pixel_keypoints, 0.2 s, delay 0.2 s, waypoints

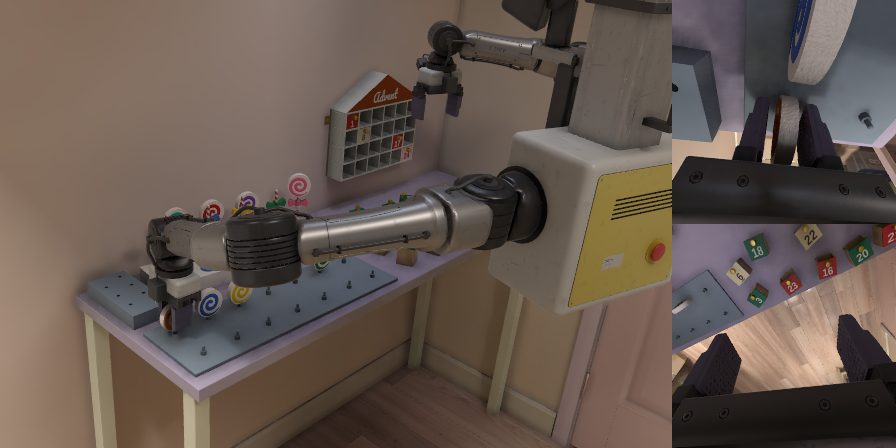R 239 -269 1659, -7 91 41, 86 -15 48, 94. L -305 178 1314, -7 91 41, 72 33 -61, 29. Base. Camera 764, 7 -91 -41

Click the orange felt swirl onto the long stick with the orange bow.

R604257500 L338559502346650502333634502 B500500500
